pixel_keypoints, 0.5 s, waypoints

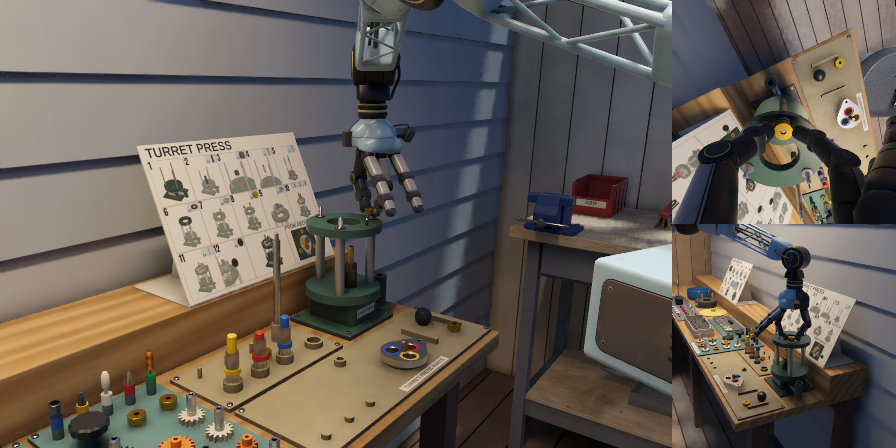R 73 -43 1214, 0 97 24, 44 22 -87, 22, tips 0 -24 177, 30 126 155, 0 21 178, -30 126 156. Camera 488, 2 -97 -24

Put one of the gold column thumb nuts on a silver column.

R534382505527466501541471499t500499500i500500500m500501500r500500500
